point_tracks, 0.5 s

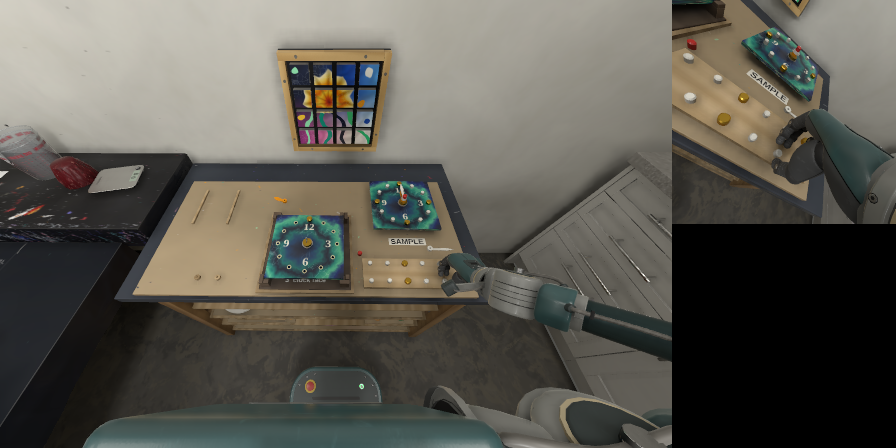R 308 154 625, 0 59 81, 0 -81 59, 23, tips 15 28 124, 24 65 125, 7 67 125, -10 40 66, -22 39 59. Base. Head 0 54. Camera 1441, 0 -59 -81
0: (465.7, 258.6, 0.528)
1: (447.8, 285.7, 0.613)
2: (443.4, 271.2, 0.637)
3: (0.015, 0.028, 0.124)
4: (0.024, 0.065, 0.125)
5: (0.007, 0.067, 0.125)
6: (-0.010, 0.040, 0.066)
7: (-0.022, 0.039, 0.059)
base: (0.000, 0.000, 0.000)
head: (0.002, 0.942)

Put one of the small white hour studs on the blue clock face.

0: (464.0, 260.2, 0.534)
1: (446.2, 285.9, 0.621)
2: (442.4, 273.1, 0.643)
3: (0.015, 0.029, 0.124)
4: (0.023, 0.064, 0.125)
5: (0.006, 0.063, 0.124)
7: (-0.021, 0.039, 0.060)
head: (0.001, 0.941)
